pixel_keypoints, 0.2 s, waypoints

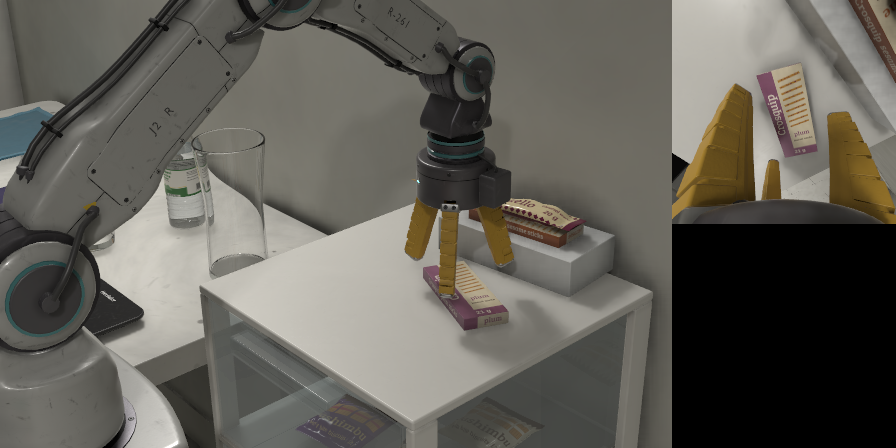R 139 55 1186, 4 91 42, 96 -15 23, 91. Camera 588, -4 -91 -42

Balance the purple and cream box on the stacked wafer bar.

R618454505575605505659583504
